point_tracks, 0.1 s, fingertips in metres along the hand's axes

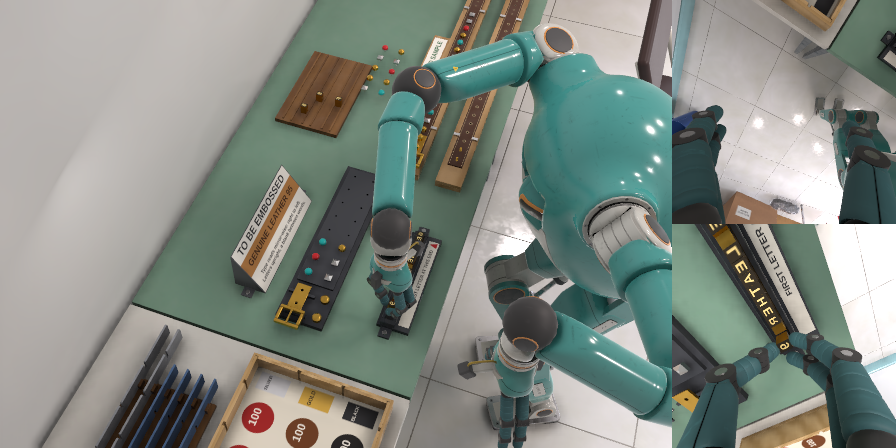R 106 156 1552, 4 63 78, 69 54 -48, 8, tips 0 -13 145, 12 14 147, -12 10 145. L 259 273 1242, 0 60 80, -9 -80 60, 126, tips 0 75 145, 12 -74 147, -12 -74 147. Base. Camera 1394, 0 -60 -80
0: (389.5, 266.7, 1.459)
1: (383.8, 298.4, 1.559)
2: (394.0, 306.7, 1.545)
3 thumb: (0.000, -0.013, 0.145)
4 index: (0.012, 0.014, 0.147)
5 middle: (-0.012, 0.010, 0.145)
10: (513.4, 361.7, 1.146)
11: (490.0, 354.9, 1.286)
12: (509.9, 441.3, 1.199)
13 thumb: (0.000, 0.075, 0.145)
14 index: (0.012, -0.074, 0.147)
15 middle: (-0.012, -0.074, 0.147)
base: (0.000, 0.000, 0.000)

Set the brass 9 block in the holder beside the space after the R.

0: (389.5, 268.4, 1.464)
1: (385.3, 301.1, 1.562)
2: (392.6, 307.1, 1.553)
3 thumb: (0.000, -0.012, 0.144)
4 index: (0.012, 0.010, 0.146)
